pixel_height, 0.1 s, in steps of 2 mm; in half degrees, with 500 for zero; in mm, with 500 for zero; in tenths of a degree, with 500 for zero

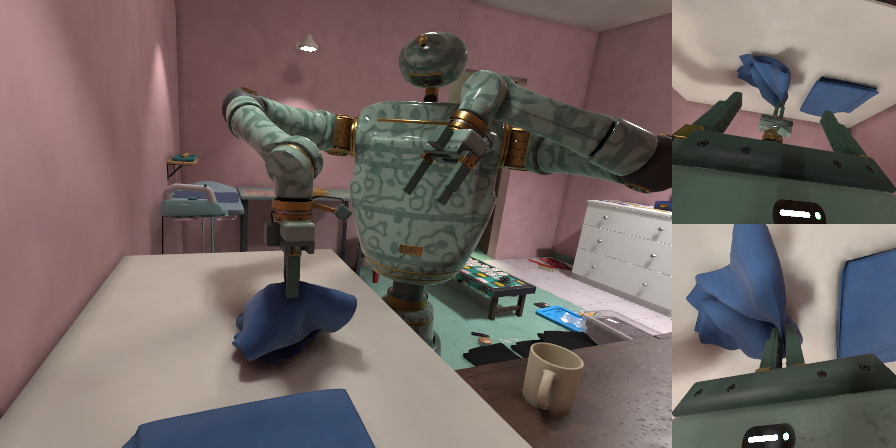R -60 245 552, 2 100 -7, 32 -7 -94, 7. L 169 75 637, -48 86 -14, 28 -1 -96, 110. Base. Camera 1227, 2 22 97, 100 -7 0

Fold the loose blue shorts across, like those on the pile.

R292295487506500502499 L423191576 B500500500
